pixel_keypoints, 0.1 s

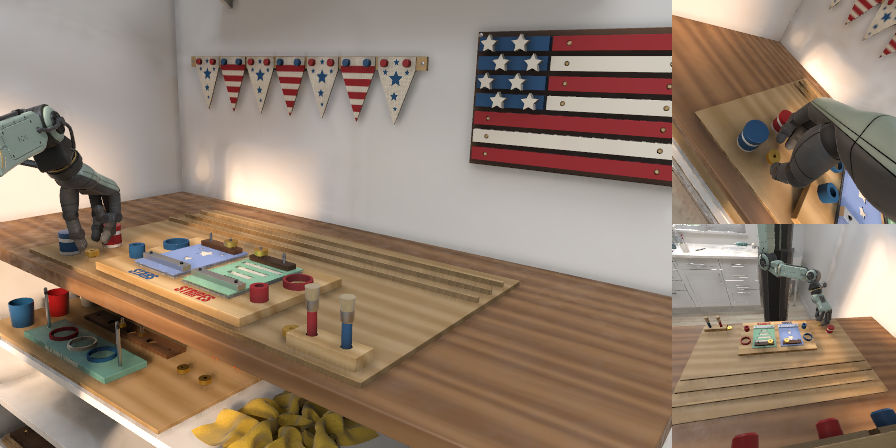R -488 26 1206, -1 96 27, 32 -25 91, 34, tips 19 30 148, 31 82 150, 8 83 150, -13 49 79. Base. Camera 380, 2 -97 -24

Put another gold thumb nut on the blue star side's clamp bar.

R250438503246532500266519505t500500500i500500500m500500500r500500500 B500500500
